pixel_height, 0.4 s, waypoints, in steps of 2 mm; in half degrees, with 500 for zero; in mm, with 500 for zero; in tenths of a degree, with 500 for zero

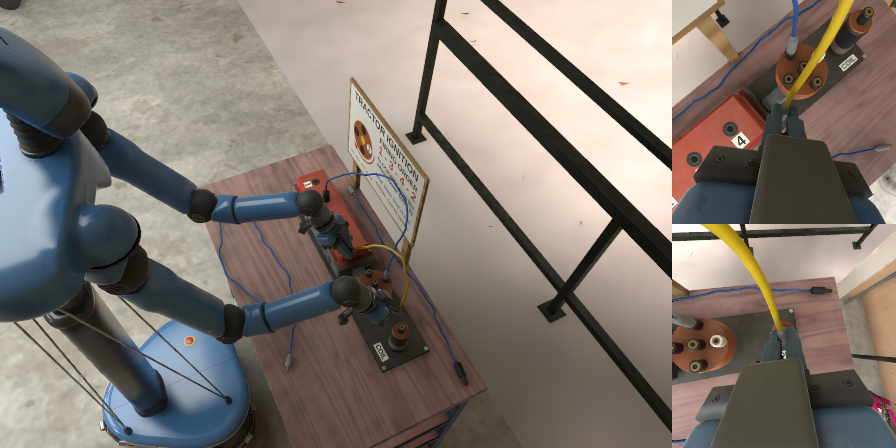R 178 1320 650, 62 78 8, 40 -22 -89, 11. L 55 1326 863, 51 84 -18, -41 5 -91, 11. Base. Camera 2319, 1 81 59, 100 -1 0

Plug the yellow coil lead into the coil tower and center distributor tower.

R398316499520524487489 L366265498487487479489 B500500500
